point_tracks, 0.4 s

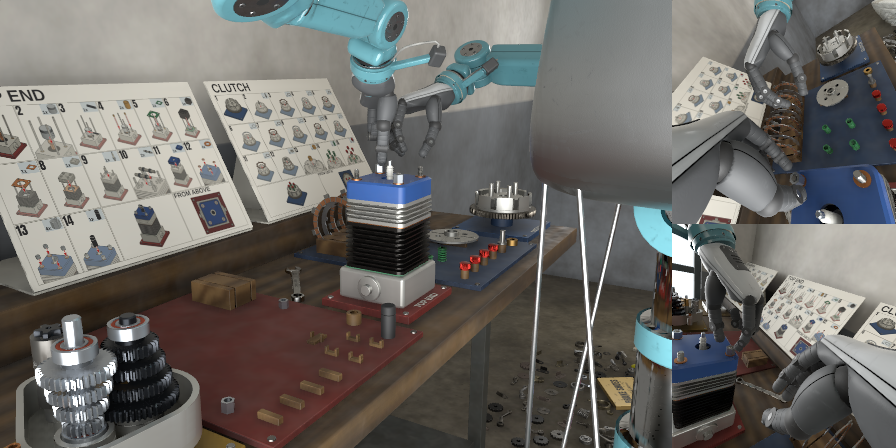R 135 -133 1097, -13 95 -27, -98 -16 -9, 21, tips 15 29 125, 21 65 125, 4 65 125. L 70 -108 981, 2 98 22, 0 22 -98, 12, tips 15 -28 124, 15 -66 126, 6 -44 74. Base. Camera 340, -1 -97 -23
0: (418.3, 85.6, 1.130)
1: (423.5, 149.1, 1.099)
2: (400.7, 145.1, 1.095)
3: (0.015, 0.029, 0.125)
4: (0.021, 0.065, 0.125)
5: (0.004, 0.065, 0.125)
10: (379.9, 74.9, 0.954)
11: (380.7, 155.1, 0.965)
12: (379.3, 152.8, 0.996)
13: (0.015, -0.028, 0.124)
14: (0.015, -0.066, 0.126)
15: (0.006, -0.044, 0.074)
base: (0.000, 0.000, 0.000)

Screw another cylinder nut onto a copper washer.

0: (418.3, 85.7, 1.130)
1: (423.5, 149.1, 1.099)
2: (400.8, 145.2, 1.095)
3: (0.016, 0.029, 0.124)
10: (380.1, 74.6, 0.956)
11: (388.0, 154.0, 0.974)
12: (371.9, 152.7, 0.993)
13: (0.016, -0.029, 0.124)
14: (0.016, -0.066, 0.125)
15: (0.006, -0.043, 0.074)
